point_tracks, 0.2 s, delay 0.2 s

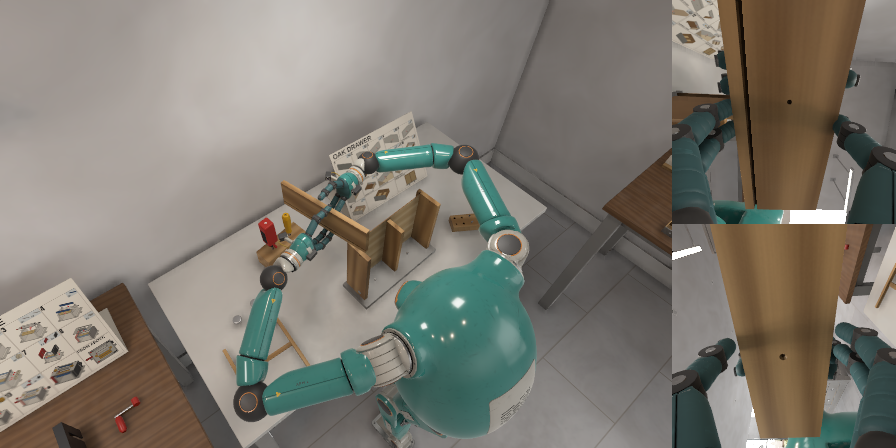R -38 -46 1267, -60 64 -48, 2 61 79, 96, tips 0 -56 147, 12 56 147, -12 57 148. L -24 -7 1240, 60 -65 47, -1 -60 -80, 88, tips 0 54 146, 12 -51 147, -12 -51 146. Base. Camera 1403, -2 -60 -80
0: (346.2, 183.2, 1.324)
1: (321.4, 194.5, 1.220)
2: (322.9, 219.5, 1.313)
3: (0.000, -0.056, 0.147)
4: (0.012, 0.056, 0.147)
5: (-0.012, 0.057, 0.148)
10: (300.3, 248.6, 1.183)
11: (326.2, 208.7, 1.196)
12: (327.2, 231.4, 1.283)
13: (0.000, 0.054, 0.146)
14: (0.012, -0.051, 0.147)
15: (-0.012, -0.051, 0.146)
base: (0.000, 0.000, 0.000)

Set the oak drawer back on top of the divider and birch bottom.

0: (343.7, 185.6, 1.317)
1: (318.4, 195.7, 1.209)
2: (320.4, 223.4, 1.311)
3: (0.000, -0.063, 0.146)
4: (0.012, 0.062, 0.146)
5: (-0.012, 0.062, 0.146)
10: (300.4, 248.5, 1.182)
11: (326.4, 210.3, 1.201)
12: (327.2, 229.8, 1.276)
13: (0.000, 0.020, 0.142)
14: (0.012, -0.022, 0.144)
15: (-0.012, -0.022, 0.143)
